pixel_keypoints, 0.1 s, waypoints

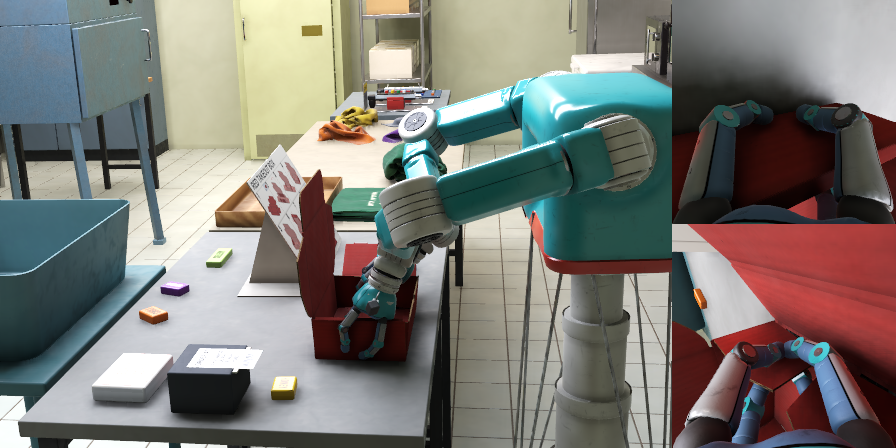R 57 147 1919, -71 66 24, 44 68 -58, 0, tips 0 -6 122, 6 0 122, 0 8 124, -7 0 122. L 38 232 1691, -37 91 18, -75 -18 -63, 33, tips 0 24 122, 22 0 121, 0 -22 121, -23 0 121. Base. Camera 714, -4 -96 -28

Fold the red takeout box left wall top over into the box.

R567554502525605501527613503t500507496i490500494m500489494r510500494 L544615501509697503527701501t500499500i500500500m500500500r500500500 B499500500
